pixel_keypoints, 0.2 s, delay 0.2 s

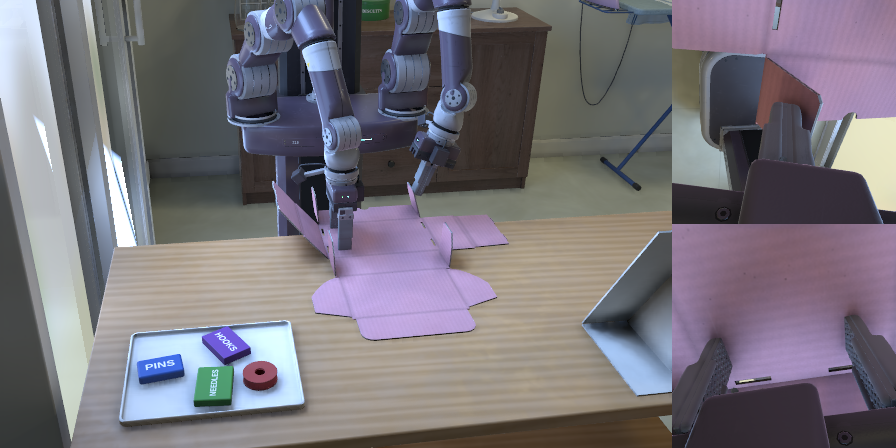R 10 19 1571, -1 89 46, 17 45 -87, 87. L 185 -80 1667, -35 86 38, -92 -24 -30, 0. Base. Camera 1514, 1 -89 -46

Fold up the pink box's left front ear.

R503441502498499504507536501 L580393503560465506568467505 B500500500
